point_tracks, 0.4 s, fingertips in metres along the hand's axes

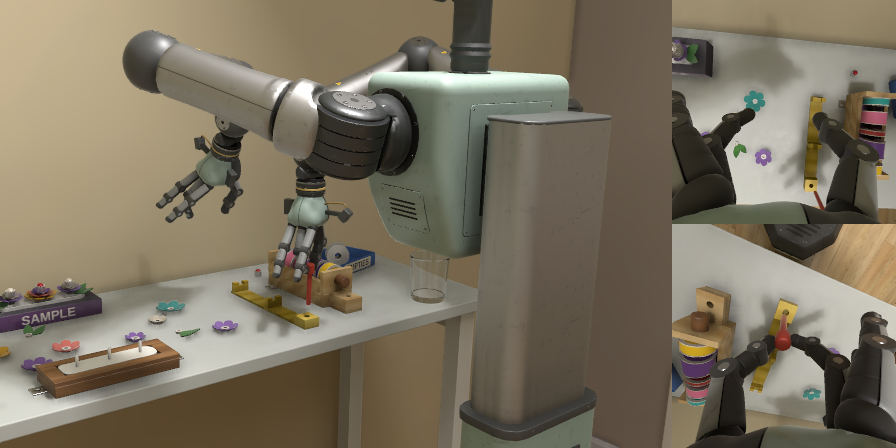R -55 83 1634, -3 97 23, -45 19 -87, 13, tips 0 -17 144, 23 88 140, 0 13 146, -23 89 140. L -273 -31 1710, -31 77 56, 78 -13 61, 68, tips 0 44 145, 23 -103 129, 0 -42 146, -23 -102 129. Base. Camera 585, 3 -97 -23
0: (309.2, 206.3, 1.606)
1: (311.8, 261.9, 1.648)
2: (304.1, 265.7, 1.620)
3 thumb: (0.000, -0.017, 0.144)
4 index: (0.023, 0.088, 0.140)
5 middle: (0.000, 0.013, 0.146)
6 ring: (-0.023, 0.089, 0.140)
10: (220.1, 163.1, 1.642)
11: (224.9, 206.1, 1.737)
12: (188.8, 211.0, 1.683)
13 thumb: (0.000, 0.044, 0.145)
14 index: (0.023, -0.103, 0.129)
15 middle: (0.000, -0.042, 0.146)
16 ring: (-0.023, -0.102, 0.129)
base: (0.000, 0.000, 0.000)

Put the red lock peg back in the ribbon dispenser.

0: (330.2, 199.4, 1.655)
1: (331.9, 254.3, 1.691)
2: (325.8, 256.2, 1.675)
3 thumb: (0.000, -0.006, 0.140)
4 index: (0.023, 0.080, 0.145)
5 middle: (0.000, -0.004, 0.138)
6 ring: (-0.023, 0.083, 0.143)
10: (220.1, 163.1, 1.643)
11: (225.0, 206.1, 1.737)
12: (188.7, 211.0, 1.683)
14 index: (0.023, -0.102, 0.130)
15 middle: (0.000, -0.041, 0.146)
